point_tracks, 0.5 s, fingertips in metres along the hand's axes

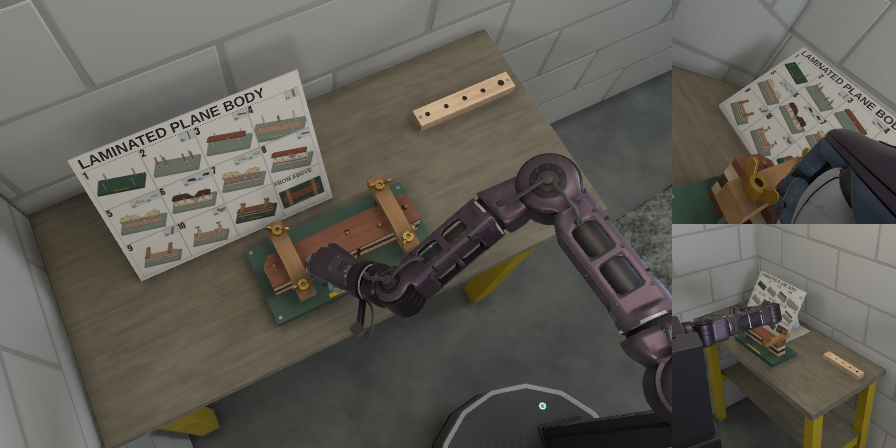R -37 93 1084, -30 24 92, -78 -62 -9, 0, tips 18 37 68, 14 45 106, 5 36 63, -9 34 55, -19 33 51. Base. Camera 1177, 1 -35 -94
0: (334.2, 264.2, 0.973)
1: (318.3, 279.8, 1.085)
2: (309.4, 272.8, 1.083)
3 thumb: (0.018, 0.037, 0.068)
4 index: (0.014, 0.045, 0.106)
5 middle: (0.005, 0.036, 0.063)
6 ring: (-0.009, 0.034, 0.055)
7 little: (-0.019, 0.033, 0.051)
base: (0.000, 0.000, 0.000)

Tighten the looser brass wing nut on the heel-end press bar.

0: (335.2, 273.3, 0.970)
1: (319.4, 288.1, 1.082)
2: (310.4, 281.1, 1.080)
4 index: (0.016, 0.030, 0.101)
5 middle: (0.005, 0.036, 0.062)
